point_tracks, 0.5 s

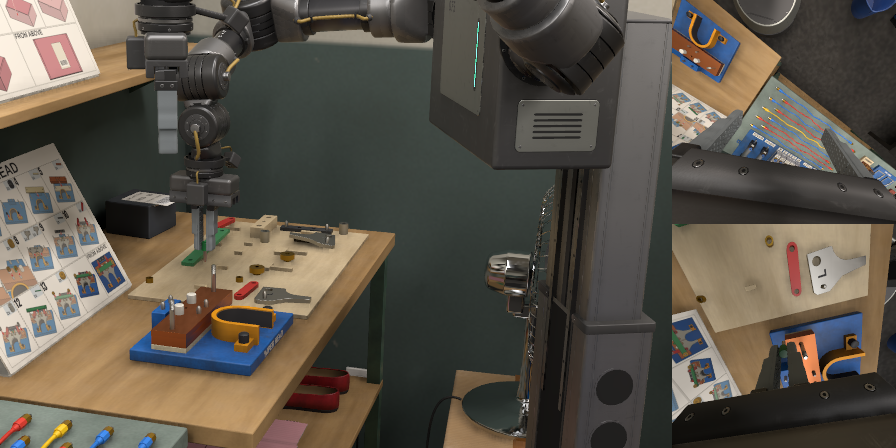R -227 32 1787, -3 96 26, 97 9 -23, 11. L -201 -109 1228, -3 96 28, 16 28 -95, 110. Base. Camera 665, 3 -96 -28
0: (203.7, 174.1, 1.755)
1: (195.5, 240.9, 1.790)
2: (212.2, 242.6, 1.783)
10: (164.6, 30.0, 1.195)
11: (167.1, 143.1, 1.167)
12: (166.1, 121.7, 1.290)
base: (0.000, 0.000, 0.000)

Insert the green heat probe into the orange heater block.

0: (184.5, 200.7, 1.649)
1: (179.0, 271.5, 1.682)
2: (190.6, 272.8, 1.678)
10: (164.9, 29.9, 1.195)
11: (167.3, 143.0, 1.167)
12: (166.3, 121.6, 1.290)
